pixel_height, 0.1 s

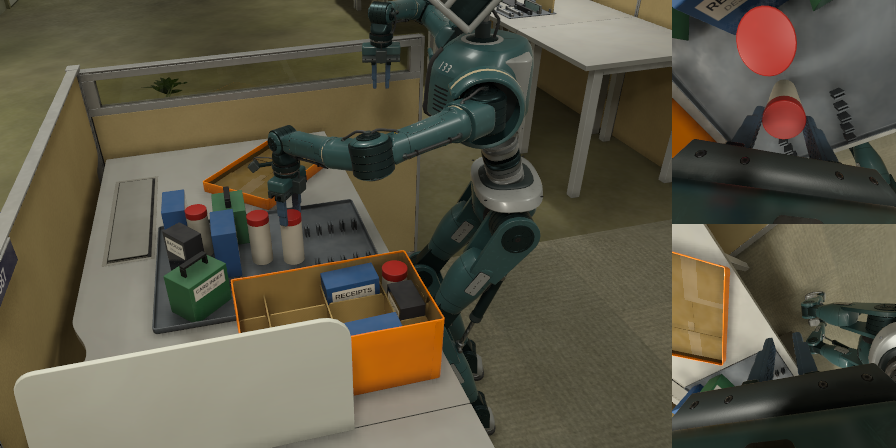R 110 630 1790, -1 100 0, 100 1 -5, 26. L -150 806 1332, -1 100 0, 46 0 89, 54. Base. Camera 949, -2 53 85, 100 4 0

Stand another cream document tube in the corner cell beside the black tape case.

L289211154500500500495 B500500500
